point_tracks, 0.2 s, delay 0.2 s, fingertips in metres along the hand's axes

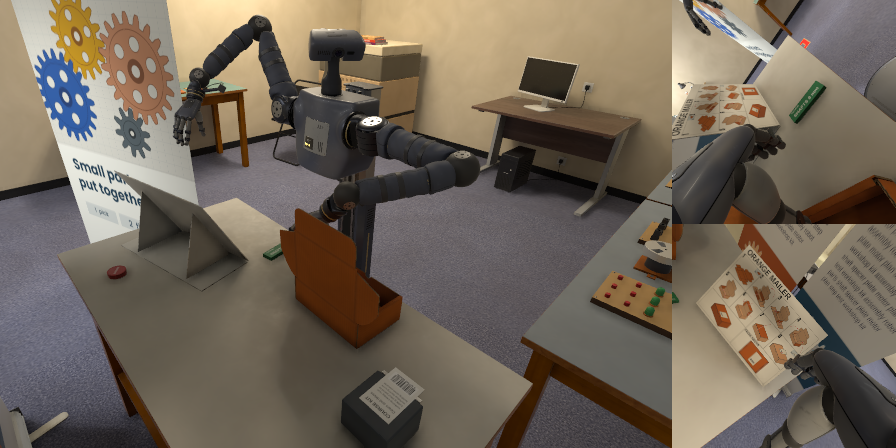R -527 -321 1474, -3 87 49, -27 46 -84, 96, tips 15 -12 123, 21 106 124, 4 106 126, -12 107 121, -28 101 104. L -77 69 1162, -20 93 31, 74 35 -58, 88, tips 15 5 124, 21 -98 126, 4 -98 125, -12 -99 122, -27 -99 105. Base. Camera 1559, 3 -87 -49
0: (188.7, 103.9, 1.415)
1: (202.1, 132.5, 1.523)
2: (184.2, 141.2, 1.425)
3 thumb: (0.015, -0.012, 0.123)
4 index: (0.021, 0.106, 0.124)
5 middle: (0.004, 0.106, 0.126)
6 ring: (-0.012, 0.107, 0.121)
7 little: (-0.028, 0.101, 0.104)
10: (316.2, 208.1, 1.125)
11: (322.2, 253.8, 1.131)
12: (296.2, 239.7, 1.193)
13 thumb: (0.015, 0.005, 0.124)
14 index: (0.021, -0.098, 0.126)
15 middle: (0.004, -0.098, 0.125)
16 ring: (-0.012, -0.099, 0.122)
17 little: (-0.027, -0.099, 0.105)
base: (0.000, 0.000, 0.000)

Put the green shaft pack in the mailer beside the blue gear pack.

0: (188.6, 103.9, 1.415)
1: (202.1, 132.5, 1.523)
2: (184.1, 141.3, 1.425)
4 index: (0.021, 0.105, 0.125)
6 ring: (-0.012, 0.106, 0.121)
7 little: (-0.028, 0.104, 0.102)
10: (295.1, 200.4, 1.191)
11: (305.4, 242.3, 1.210)
12: (280.6, 230.3, 1.269)
